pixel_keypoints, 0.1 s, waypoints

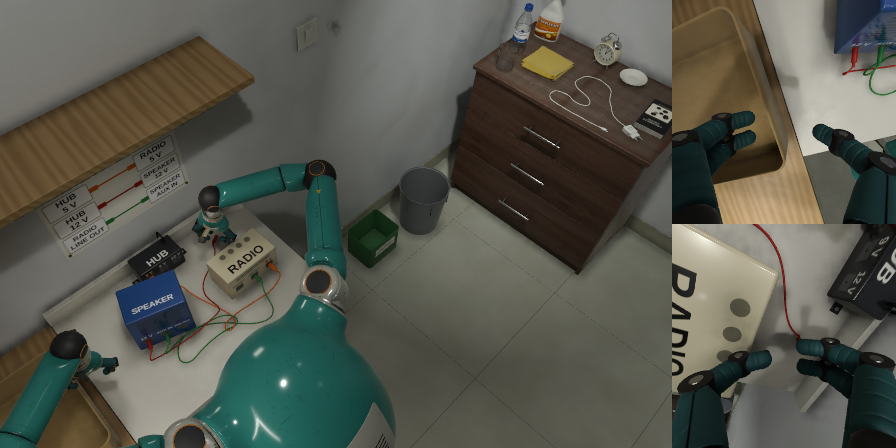R -371 44 1761, -14 48 87, -94 -33 3, 24, tips 0 -21 130, 12 20 131, -12 20 131. L -606 376 1412, -17 49 86, 92 -24 32, 60, tips 0 39 137, 12 -38 139, -12 -38 138. Base. Camera 1553, 0 -61 -80

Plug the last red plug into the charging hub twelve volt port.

R380476538389508536374500536t500500500i500499500m500500500 L245704501274717502237733500t500500500i500500500m500499501 B500500500
